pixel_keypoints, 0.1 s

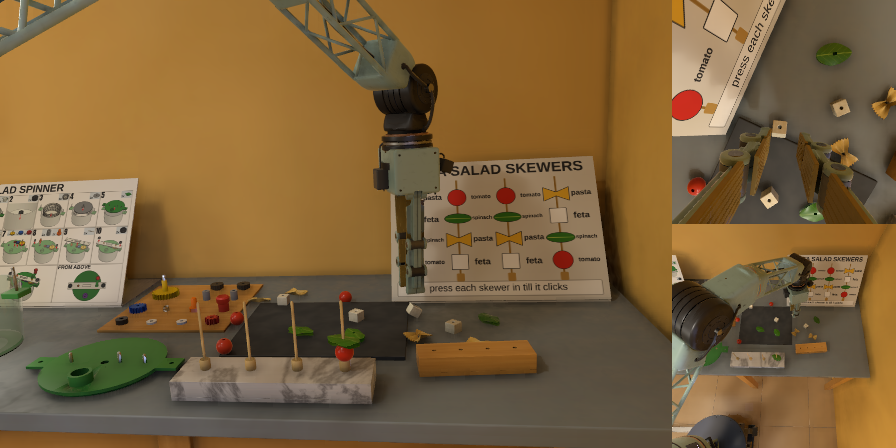R 140 98 1039, 6 98 20, 16 19 -97, 35. Base. Camera 404, -6 -98 -21

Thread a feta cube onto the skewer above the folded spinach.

R573486507571572509579586509 B500500500
